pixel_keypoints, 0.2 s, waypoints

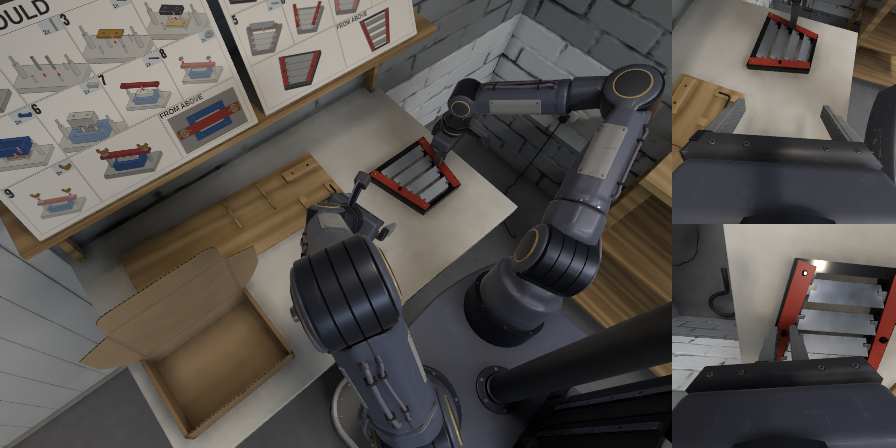R 290 -183 1139, -4 48 88, -65 66 -39, 16. L 73 -26 905, 41 -13 90, 78 56 -27, 110. Base. Camera 1755, 4 -48 -88

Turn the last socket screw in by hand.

R615357500605396499600405502 B500500500
